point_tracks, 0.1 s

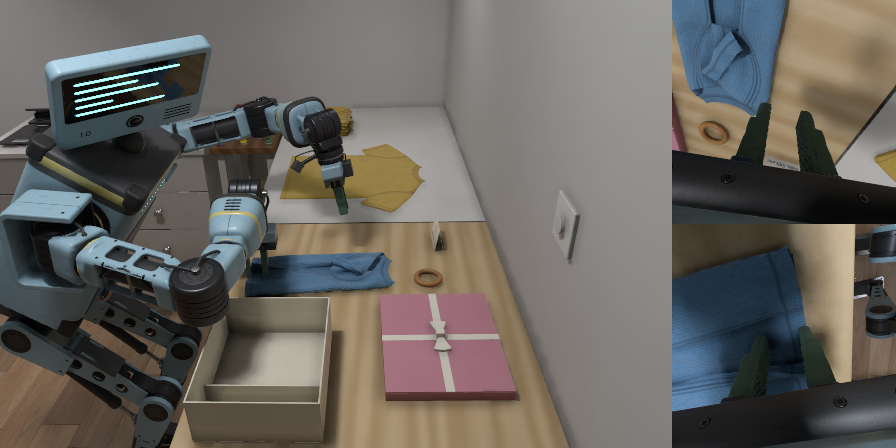R -190 114 1347, 4 87 49, -100 4 1, 29. L 18 -42 1390, 24 91 35, 4 -37 93, 26. Base. Camera 1581, -4 -87 -50
0: (250.2, 227.3, 1.288)
1: (266.1, 270.1, 1.347)
2: (245.8, 270.9, 1.347)
10: (330.6, 160.5, 1.348)
11: (342.6, 203.0, 1.412)
12: (342.1, 209.4, 1.369)
base: (0.000, 0.000, 0.000)

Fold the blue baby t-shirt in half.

0: (250.5, 228.7, 1.290)
1: (266.3, 271.4, 1.349)
2: (246.0, 272.2, 1.350)
10: (330.6, 160.5, 1.348)
11: (342.7, 203.0, 1.412)
12: (342.1, 209.4, 1.369)
